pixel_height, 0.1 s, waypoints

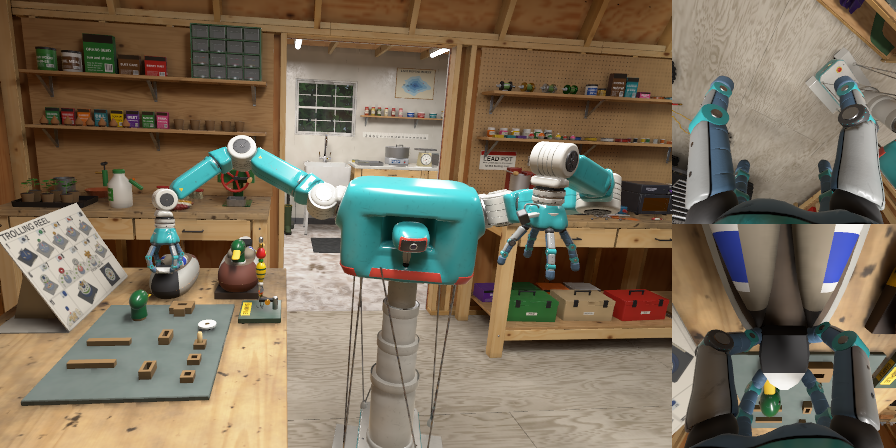R -516 468 1305, 2 99 -15, 79 -11 -61, 59, tips 0 -36 122, 37 0 122, 0 36 122, -35 0 122. L 432 269 868, 0 100 -1, -99 0 13, 126, tips 0 73 123, 73 0 123, 0 -73 123, -73 0 123. Base. Camera 569, 1 23 97, 100 -4 0

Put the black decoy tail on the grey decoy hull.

R165271084500500499486t500534484i452500473m502454472r545500473 L535262300501500500500 B500500500
